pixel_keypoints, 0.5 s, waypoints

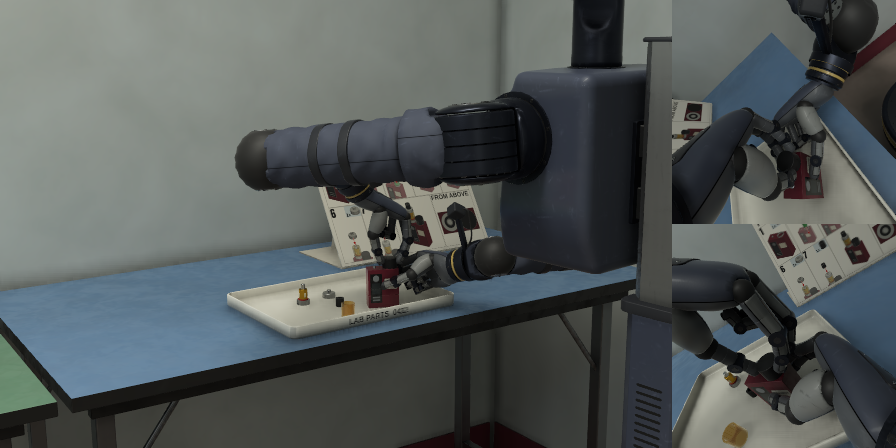R 97 108 1807, -90 44 6, -3 -20 98, 23, tips 15 28 124, 25 66 126, 7 67 125, -10 43 56, -22 42 51. L 102 62 1795, 1 98 20, -88 11 -47, 19, tips 12 -29 123, 24 -61 124, 6 -64 125, -10 -40 60, -21 -39 55. Base. Camera 532, -2 -98 -21

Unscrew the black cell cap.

R607543500551586504549581496t504530488i497482494m499485494r500499500l501498501 L553454500551550499555545501t507475490i497512496m499514494r500499498l500499497 B500500500
